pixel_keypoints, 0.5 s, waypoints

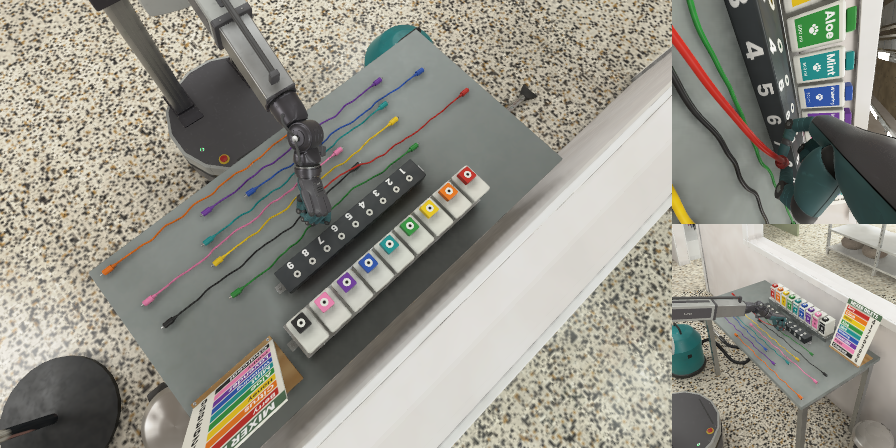R -80 -5 944, -47 64 61, 69 70 -20, 0, tips 14 39 103, 28 58 103, 7 33 71, -8 28 65, -17 31 56. Base. Camera 948, 2 -27 -96

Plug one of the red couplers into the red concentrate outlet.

R499398324487457359490465350t506514491i493489493m500499500r500500499l501500501 B500500500
